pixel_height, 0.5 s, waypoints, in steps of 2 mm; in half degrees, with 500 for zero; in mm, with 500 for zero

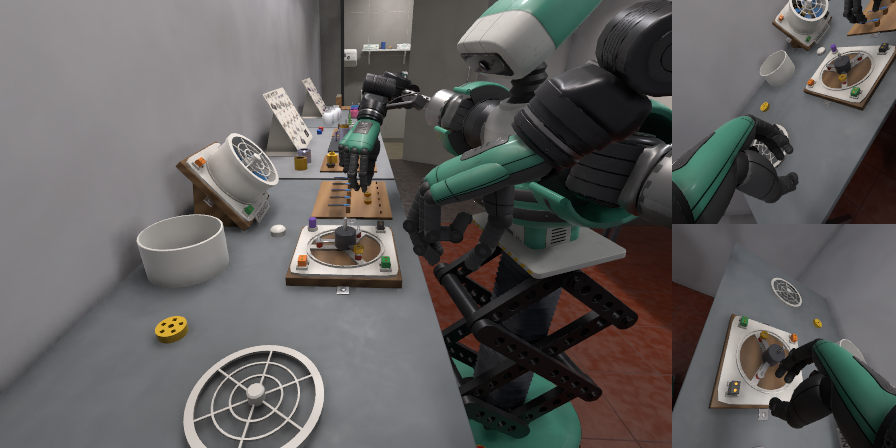R 61 249 729, -1 100 -1, -46 -1 -89, 27, tips 15 26 124, 24 67 125, 6 68 125, -10 40 66, -21 39 60. L 125 188 315, 0 100 1, 87 0 -49, 24, tips 15 -27 124, 24 -67 125, 6 -66 125, -10 -41 66, -21 -39 60. Camera 1237, -1 43 90, 100 1 0

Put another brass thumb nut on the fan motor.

R364168494500427500501t500500500i500500500m500501500r500500500l500500500 L453253524500500500501t500501500m500500500r500500499l500500500
